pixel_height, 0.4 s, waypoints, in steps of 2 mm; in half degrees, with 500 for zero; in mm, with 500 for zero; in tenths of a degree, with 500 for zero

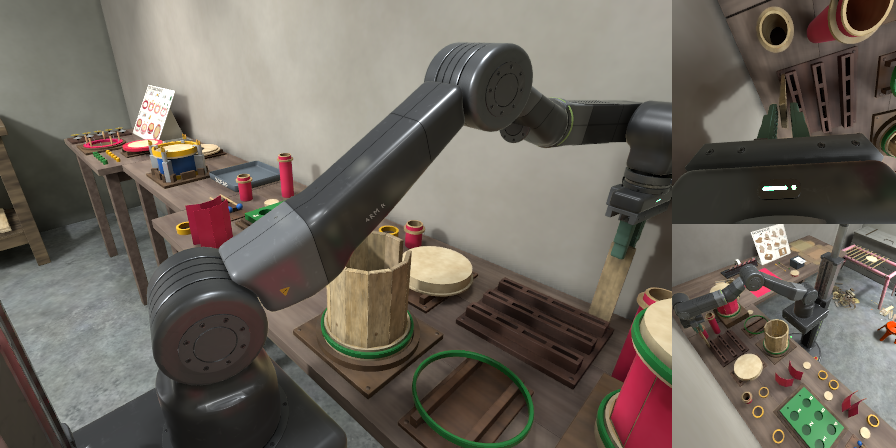R 523 370 623, 0 100 0, -87 0 -50, 17. Base. Camera 1401, -1 44 90, 100 2 0

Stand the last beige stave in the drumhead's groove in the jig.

R622249515500500500483 B500500500
